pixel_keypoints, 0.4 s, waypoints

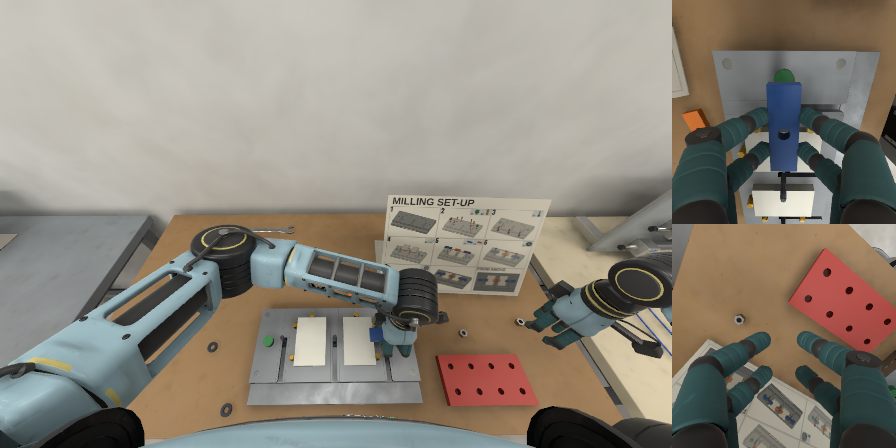R 447 219 481, 0 65 76, -82 44 -37, 22, tips 19 -19 131, 19 19 131, -19 19 131, -19 -19 131. L 124 255 521, 0 64 77, 0 77 -64, 23, tips 19 19 131, 19 -20 131, -19 -20 131, -19 20 131. Base. Head 0 50. Camera 668, 0 -65 -76

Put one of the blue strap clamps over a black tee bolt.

R754620501711641503700661498m500500500r500500500 L563638508553672516551653497t500493498i500512496m500511496r500489496 B500500500 E500500
